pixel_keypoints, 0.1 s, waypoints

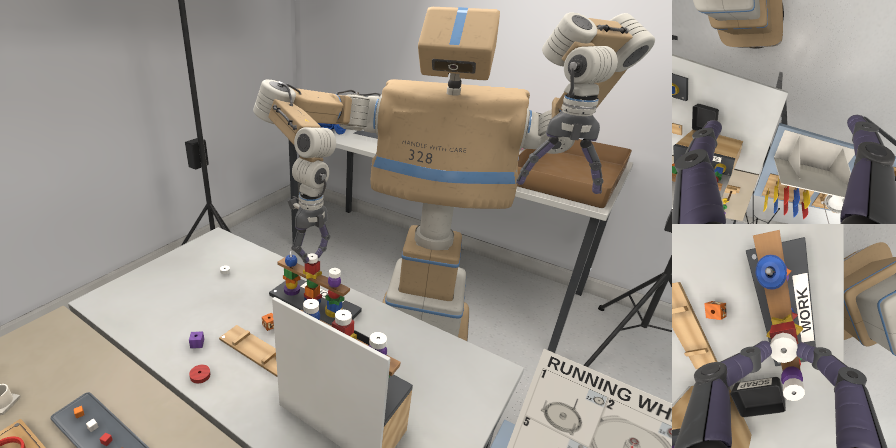R -63 82 1203, -1 87 49, 76 -31 57, 22, tips 0 -20 145, 0 19 146. L 465 -86 962, -2 88 47, 96 15 -23, 126, tips 0 75 146, 0 -74 147. Base. Camera 1630, 1 -87 -49

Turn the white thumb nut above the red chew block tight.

R475485501470544512480546489t500516494i500479492 L735353500758444500683430500 B500501500
